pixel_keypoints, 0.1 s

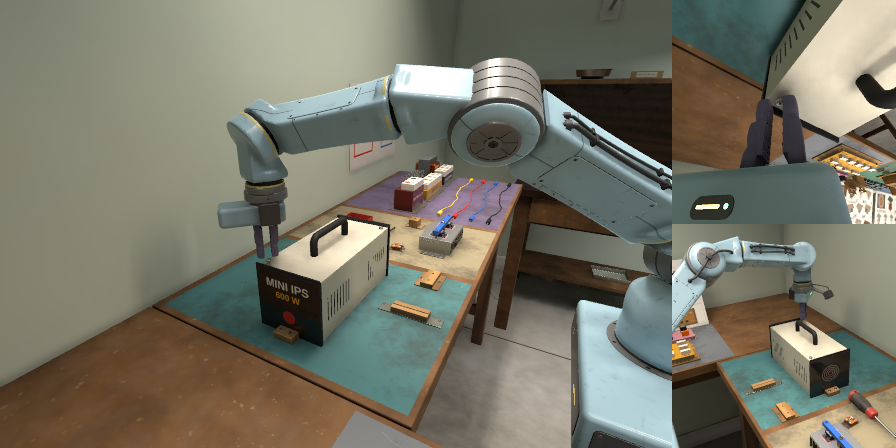R -112 43 623, 2 93 37, 96 -12 25, 12. Camera 1209, -1 -93 -37

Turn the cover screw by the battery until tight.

R428438504425540504444537503
